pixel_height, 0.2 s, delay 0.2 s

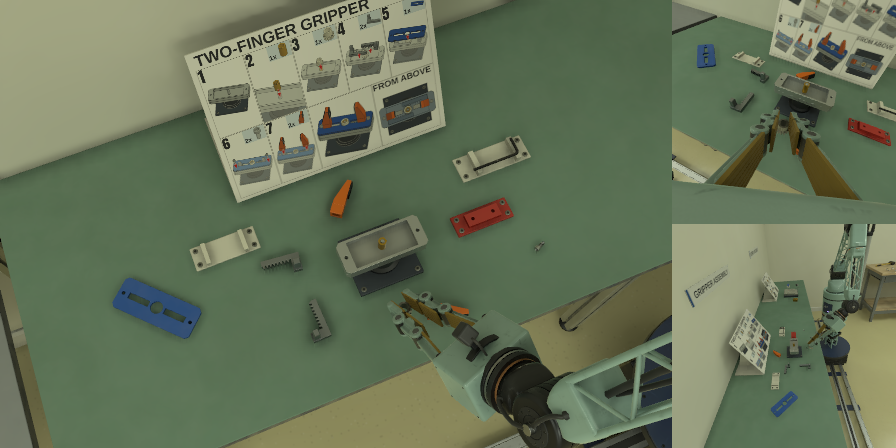R 107 1159 319, -48 66 58, 77 0 64, 19. Base. Camera 1244, -1 93 37, 100 1 0

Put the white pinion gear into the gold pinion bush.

R393257135490506493481 B500500500
